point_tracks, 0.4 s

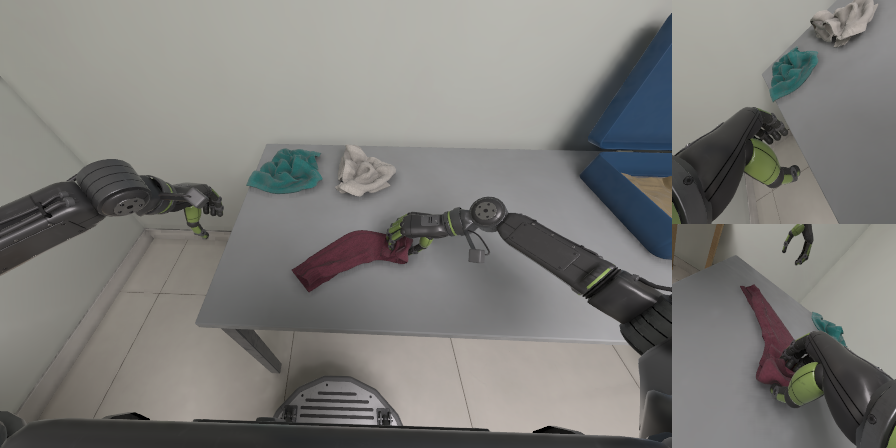R 175 65 659, -25 57 78, -93 -36 -4, 32, tips 15 23 124, 21 70 125, 4 70 125, -12 69 122, -27 81 109. L -290 -4 567, 0 64 76, -11 76 -64, 51, tips 15 -14 124, 21 -80 125, 4 -80 125, -13 -80 122, -28 -83 110. Base. Head 1 50. Camera 1331, 0 -64 -77
0: (423.7, 221.5, 0.565)
1: (408.8, 250.7, 0.660)
2: (390.9, 243.7, 0.658)
3: (0.015, 0.023, 0.124)
4: (0.021, 0.070, 0.125)
5: (0.004, 0.070, 0.125)
6: (-0.012, 0.069, 0.122)
7: (-0.027, 0.081, 0.109)
10: (185.8, 181.3, 0.476)
11: (202.7, 233.5, 0.545)
12: (216.3, 210.2, 0.590)
13: (0.015, -0.014, 0.124)
14: (0.021, -0.080, 0.125)
15: (0.004, -0.080, 0.125)
16: (-0.013, -0.080, 0.122)
17: (-0.028, -0.083, 0.110)
base: (0.000, 0.000, 0.000)
head: (0.026, 0.872)

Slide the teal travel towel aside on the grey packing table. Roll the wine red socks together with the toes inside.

0: (427.8, 222.9, 0.565)
1: (408.2, 250.5, 0.661)
2: (393.5, 244.1, 0.657)
3: (0.015, 0.028, 0.124)
4: (0.021, 0.065, 0.125)
5: (0.004, 0.066, 0.125)
6: (-0.012, 0.067, 0.122)
7: (-0.028, 0.071, 0.109)
10: (185.7, 181.3, 0.476)
11: (202.6, 233.6, 0.544)
12: (216.2, 210.2, 0.590)
14: (0.021, -0.079, 0.125)
